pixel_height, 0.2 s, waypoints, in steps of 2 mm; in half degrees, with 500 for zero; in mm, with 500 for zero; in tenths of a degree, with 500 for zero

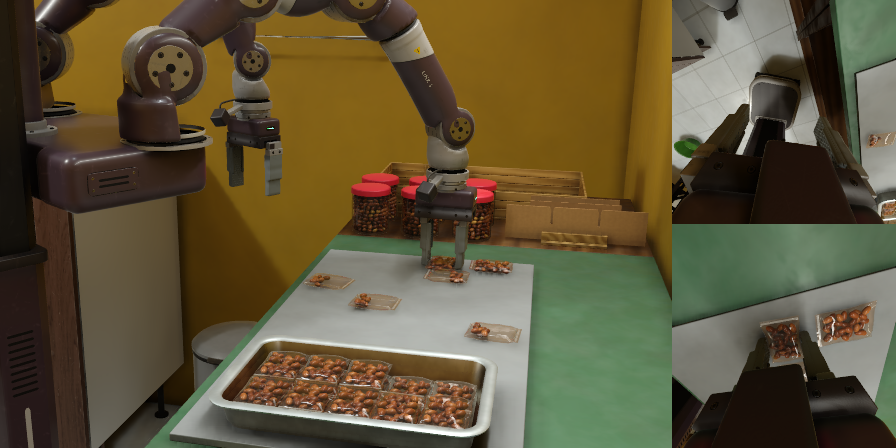R 183 422 1354, -1 100 0, 95 1 -30, 46. L -148 329 1506, 0 100 0, 70 0 -71, 94. Base. Camera 1248, 0 26 97, 100 -1 0

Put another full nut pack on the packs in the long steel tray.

R443246423500500500491 L253183459500500500500 B500500500
